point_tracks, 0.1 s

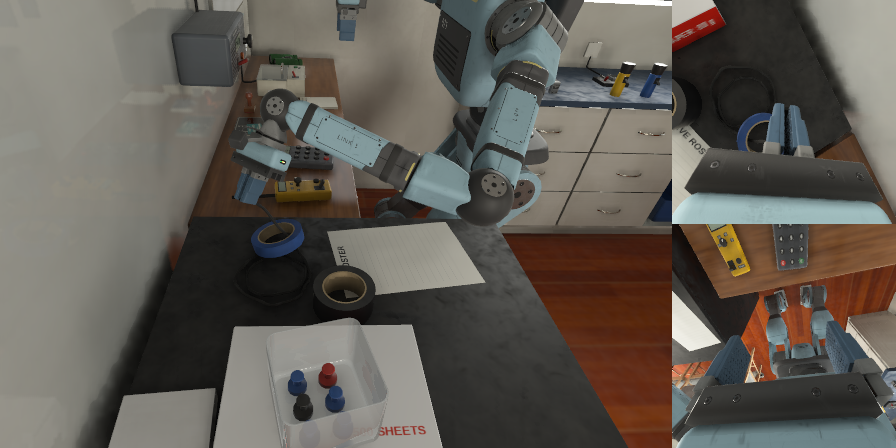R 25 -512 1101, -5 79 61, -5 -61 79, 94. L -170 -54 794, -39 91 11, -81 -40 43, 5. Camera 604, 5 -79 -61
0: (347.6, -22.4, 1.029)
1: (346.1, 35.1, 1.056)
2: (343.0, 24.9, 1.146)
10: (269.2, 135.9, 0.780)
11: (241.3, 192.5, 0.799)
12: (250.7, 197.3, 0.789)

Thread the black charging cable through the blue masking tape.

0: (347.4, -22.3, 1.029)
1: (345.9, 35.2, 1.056)
2: (342.8, 24.9, 1.146)
10: (254.7, 148.8, 0.765)
11: (236.5, 208.7, 0.795)
12: (245.1, 212.1, 0.789)
